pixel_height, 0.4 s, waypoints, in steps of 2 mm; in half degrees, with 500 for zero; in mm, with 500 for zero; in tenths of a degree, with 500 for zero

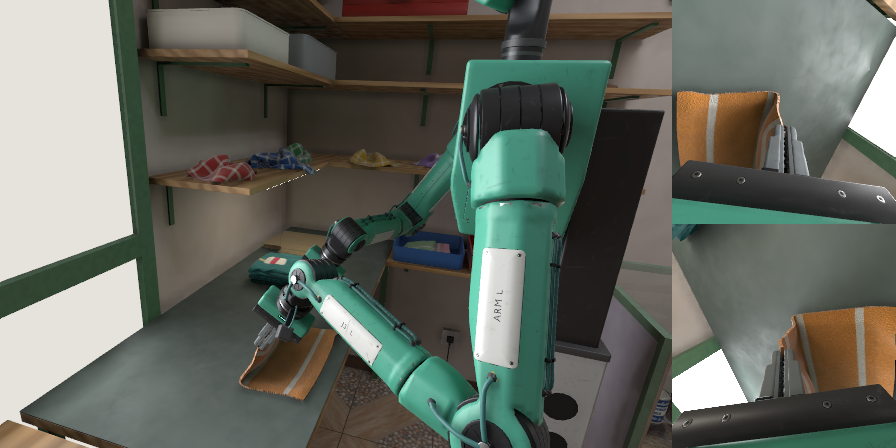R -67 463 924, -56 83 9, 78 56 -28, 3. L -131 464 683, -50 83 24, -82 -55 17, 2. Base. Camera 1387, 1 28 96, 100 -5 0

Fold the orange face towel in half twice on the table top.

R324301449507502526501 L290356449507497526501 B500500500
